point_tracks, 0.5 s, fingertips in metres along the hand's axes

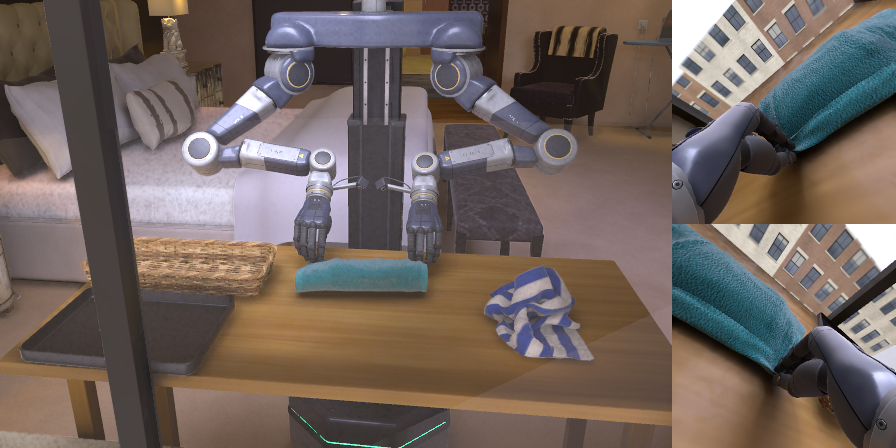R -39 77 1415, -3 99 11, -14 11 -98, 0, tips 15 40 125, 20 54 126, 3 50 126, -13 47 122, -28 49 109. L 177 87 1381, -3 99 11, 14 -10 99, 0, tips 16 -37 126, 22 -52 126, 5 -52 126, -13 -47 121, -27 -49 110. Base. Camera 617, -1 -93 -36
0: (319.6, 204.3, 1.402)
1: (318.9, 255.6, 1.425)
2: (317.4, 257.0, 1.405)
3 thumb: (0.015, 0.040, 0.125)
4 index: (0.020, 0.054, 0.126)
5 middle: (0.003, 0.050, 0.126)
6 ring: (-0.013, 0.047, 0.122)
7 little: (-0.028, 0.049, 0.109)
10: (416.1, 208.7, 1.368)
11: (413.7, 261.2, 1.391)
12: (413.6, 262.7, 1.371)
13 thumb: (0.016, -0.037, 0.126)
14 index: (0.022, -0.052, 0.126)
15 middle: (0.005, -0.052, 0.126)
16 ring: (-0.013, -0.047, 0.121)
17 little: (-0.027, -0.049, 0.110)
base: (0.000, 0.000, 0.000)

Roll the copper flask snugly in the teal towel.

0: (319.5, 204.3, 1.402)
1: (320.2, 254.2, 1.445)
2: (315.9, 258.4, 1.386)
3 thumb: (0.015, 0.019, 0.124)
4 index: (0.021, 0.074, 0.125)
5 middle: (0.004, 0.073, 0.125)
6 ring: (-0.013, 0.072, 0.122)
7 little: (-0.028, 0.073, 0.109)
10: (416.5, 208.9, 1.367)
11: (414.2, 259.9, 1.410)
12: (413.9, 264.4, 1.352)
13 thumb: (0.015, -0.020, 0.124)
14 index: (0.021, -0.074, 0.125)
15 middle: (0.004, -0.073, 0.125)
16 ring: (-0.013, -0.071, 0.121)
17 little: (-0.028, -0.074, 0.109)
